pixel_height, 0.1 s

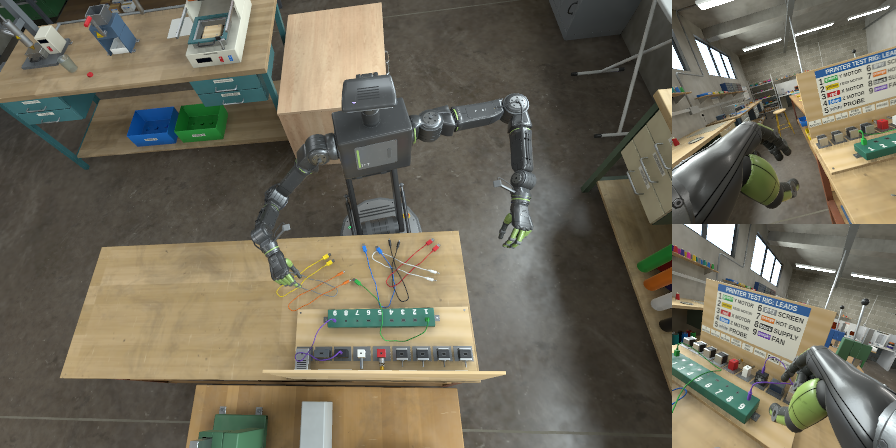R -329 1269 401, 51 79 -35, 13 -47 -87, 21, tips 14 22 124, 15 72 125, 6 43 74, -10 40 66, -21 39 59. L 424 1264 515, -38 78 -49, -13 48 87, 34, tips 15 -22 124, 24 -71 125, 6 -71 125, -10 -40 66, -21 -39 59. Base. Camera 1492, -13 89 44, 99 15 0

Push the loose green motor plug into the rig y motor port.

R298279223500500500499t500500500i500500500m500500500r500500500l499500500 L503239228500500500500t500500500i500501500r500500500l500500500 B497508448
